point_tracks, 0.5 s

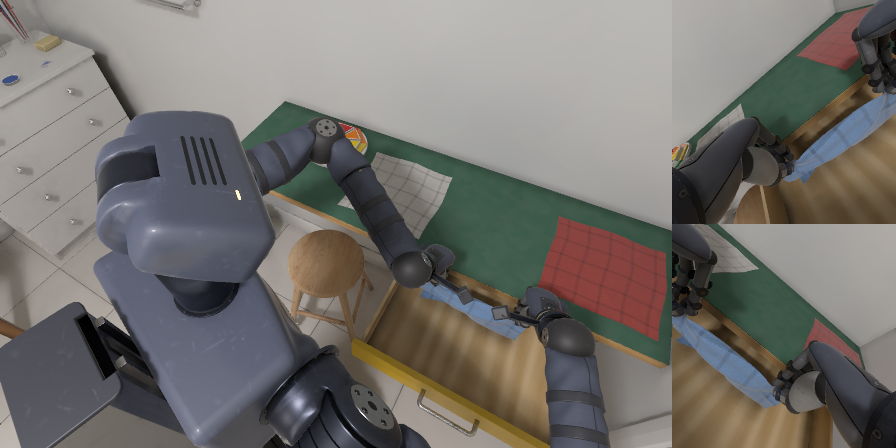R 404 202 816, 2 52 85, 38 -79 47, 0, tips 15 35 124, 21 48 125, 4 46 125, -13 47 122, -28 49 109. L 243 130 879, 14 58 80, -61 69 -39, 0, tips 14 -37 125, 21 -51 126, 4 -53 125, -12 -47 122, -28 -49 109. Base. Camera 1643, -5 -60 -80
0: (543.5, 295.7, 0.714)
1: (517.7, 319.1, 0.811)
2: (519.0, 310.8, 0.821)
3: (0.015, 0.035, 0.124)
4: (0.021, 0.048, 0.125)
5: (0.004, 0.046, 0.125)
6: (-0.013, 0.047, 0.122)
7: (-0.028, 0.049, 0.109)
10: (442.2, 251.9, 0.782)
11: (435.5, 281.1, 0.875)
12: (439.7, 274.8, 0.882)
13: (0.014, -0.037, 0.125)
14: (0.021, -0.051, 0.126)
15: (0.004, -0.053, 0.125)
16: (-0.012, -0.047, 0.122)
17: (-0.028, -0.049, 0.109)
base: (0.000, 0.000, 0.000)

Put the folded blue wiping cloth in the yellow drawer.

0: (537.5, 311.2, 0.712)
1: (512.3, 332.1, 0.810)
2: (513.7, 323.7, 0.820)
3: (0.016, 0.046, 0.121)
4: (0.020, 0.041, 0.122)
5: (0.004, 0.044, 0.124)
6: (-0.013, 0.048, 0.122)
10: (435.6, 265.6, 0.780)
11: (429.9, 293.2, 0.873)
12: (434.2, 286.8, 0.881)
13: (0.015, -0.046, 0.122)
14: (0.020, -0.045, 0.124)
15: (0.004, -0.052, 0.124)
17: (-0.028, -0.050, 0.109)
